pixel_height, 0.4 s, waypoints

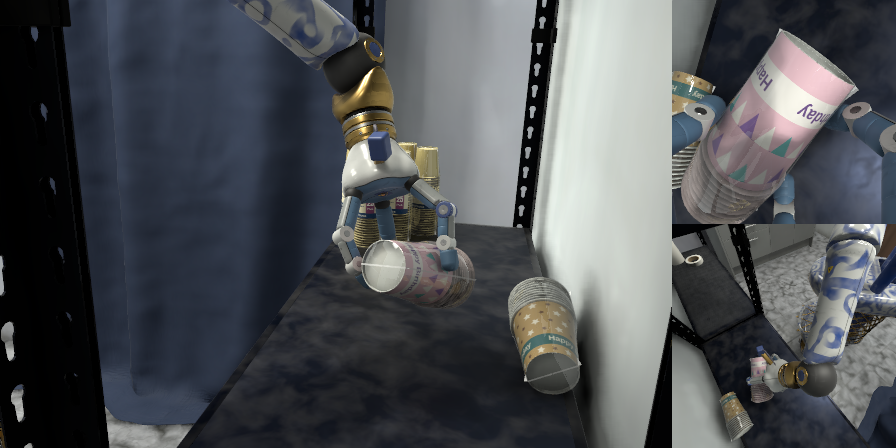R 74 237 606, 21 85 -49, -82 42 39, 77, tips 0 -56 147, 35 19 146, -37 21 146. Camera 343, 0 29 96, 100 -2 0

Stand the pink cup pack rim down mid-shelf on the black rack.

R402256110459467506485t500513499i497494499m508490498
